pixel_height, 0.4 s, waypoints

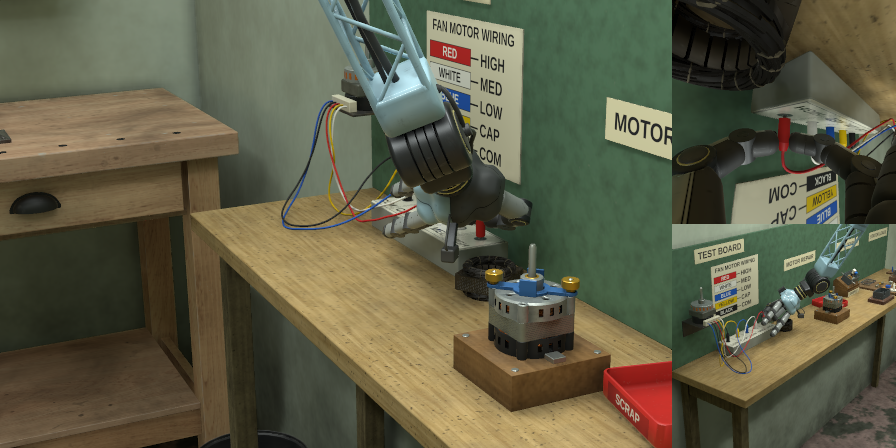R 189 453 1483, 32 57 76, -92 1 38, 8, tips 0 -17 158, 30 124 157, 0 14 160, -30 124 157. Camera 522, -1 29 96, 100 3 0

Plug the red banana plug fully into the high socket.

R480229053500500500492t500512493i500487510m500478487r500487510
